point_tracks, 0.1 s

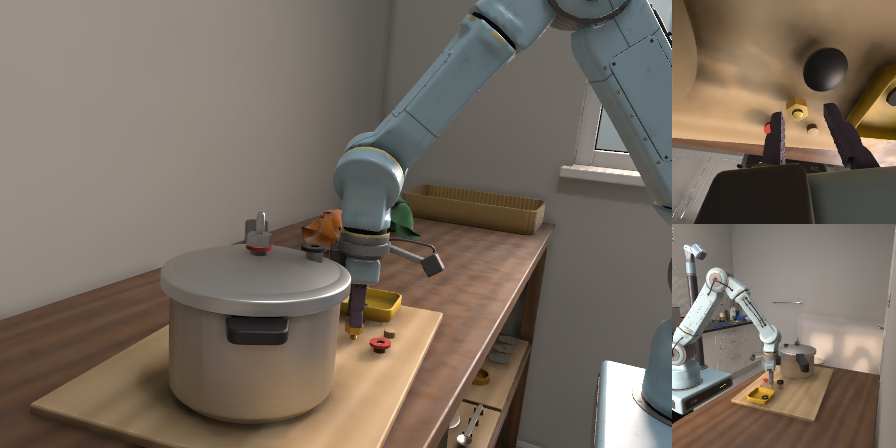R 27 123 799, -9 97 21, -3 -22 98, 40. Camera 335, 8 -97 -21
0: (364.3, 227.9, 0.773)
1: (356.6, 324.2, 0.769)
2: (353.8, 307.6, 0.828)

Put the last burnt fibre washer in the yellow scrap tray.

0: (365.7, 212.0, 0.769)
1: (357.6, 308.7, 0.765)
2: (355.5, 293.2, 0.824)
